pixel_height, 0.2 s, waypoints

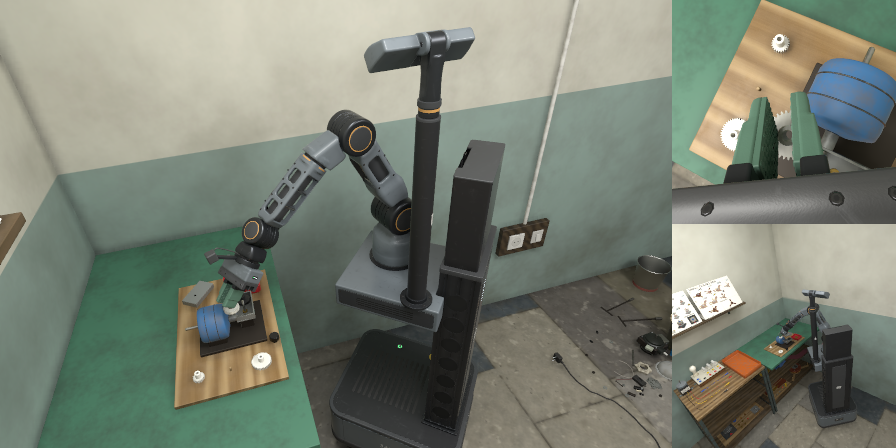R -316 751 782, -48 70 -52, -75 -3 66, 14. Base. Camera 931, -3 56 83, 100 6 0

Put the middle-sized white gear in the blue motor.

R230292180501481500486 B500500500
